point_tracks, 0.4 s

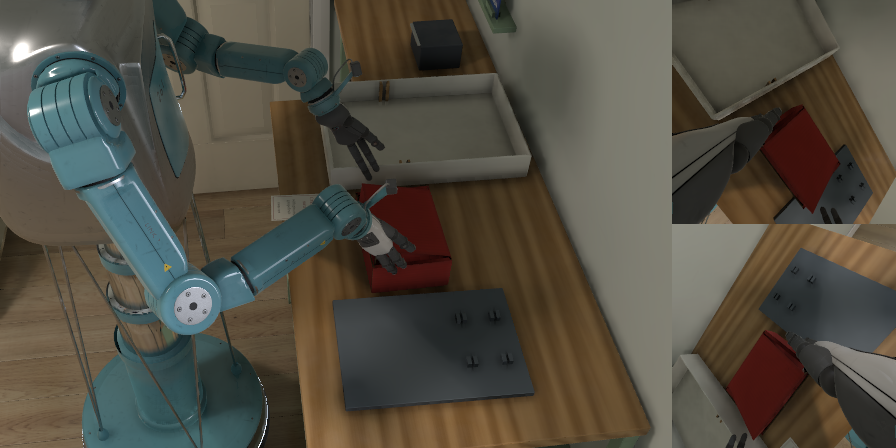R 86 -15 1484, 18 -43 89, 33 87 36, 30, tips 56 104 75, 27 143 97, 4 153 102. L 64 -114 1573, 45 84 -31, -21 -24 -95, 29, tips 55 -104 74, 27 -143 97, 4 -153 102. Base. Camera 2049, 1 -68 -73
0: (373.1, 244.3, 1.377)
1: (377.5, 203.0, 1.475)
2: (385.9, 226.5, 1.492)
3: (0.056, 0.104, 0.075)
4: (0.027, 0.143, 0.097)
5: (0.004, 0.153, 0.102)
10: (340.2, 116.0, 1.609)
11: (365.5, 161.1, 1.549)
12: (369.7, 168.8, 1.596)
13: (0.055, -0.104, 0.074)
14: (0.027, -0.143, 0.097)
15: (0.004, -0.153, 0.102)
base: (0.000, 0.000, 0.000)

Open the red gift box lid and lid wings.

0: (371.4, 244.1, 1.376)
1: (375.9, 202.8, 1.473)
2: (384.2, 226.1, 1.491)
4: (0.027, 0.143, 0.098)
10: (338.5, 115.8, 1.608)
11: (363.4, 160.9, 1.547)
12: (367.9, 168.6, 1.594)
13: (0.055, -0.104, 0.075)
